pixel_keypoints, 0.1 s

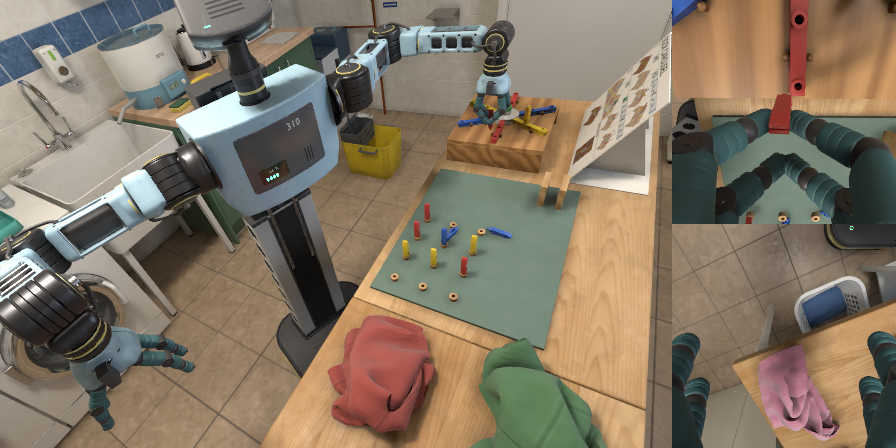R -302 254 584, 19 71 68, 79 -52 32, 112, tips 19 -66 131, 19 66 131, -19 66 131, -19 -66 131. L 453 -313 1084, 18 72 67, 84 24 -49, 5, tips 18 8 129, 19 -13 130, -19 -4 130, -19 5 130. Base. Camera 776, -19 -71 -68

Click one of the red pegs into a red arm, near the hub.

R262683500269780500348698500i500500500m500500500 L660270534659329535653328530t500476486i500540469m500538466r500463469 B500500500
